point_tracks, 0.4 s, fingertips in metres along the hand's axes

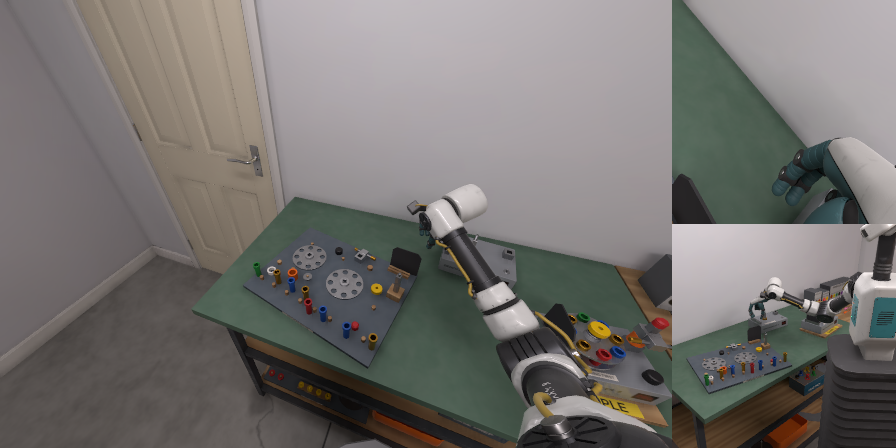R 270 42 773, 0 78 63, 5 -63 78, 40, tips 15 19 124, 24 74 125, 7 75 125, -10 40 66, -22 39 60. Base. Head -22 38. Camera 1524, 0 -78 -62
0: (436.0, 203.8, 0.698)
1: (428.7, 244.3, 0.750)
2: (424.1, 230.6, 0.797)
3 thumb: (0.015, 0.019, 0.124)
4 index: (0.024, 0.074, 0.125)
5 middle: (0.007, 0.075, 0.125)
6 ring: (-0.010, 0.040, 0.066)
7 little: (-0.022, 0.039, 0.060)
base: (0.000, 0.000, 0.000)
head: (-0.386, 0.663)

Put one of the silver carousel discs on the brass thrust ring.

0: (399.2, 216.8, 0.694)
1: (394.8, 256.6, 0.746)
2: (391.3, 242.1, 0.793)
4 index: (0.024, 0.075, 0.125)
5 middle: (0.006, 0.075, 0.125)
6 ring: (-0.010, 0.040, 0.065)
7 little: (-0.021, 0.039, 0.060)
base: (0.000, 0.000, 0.001)
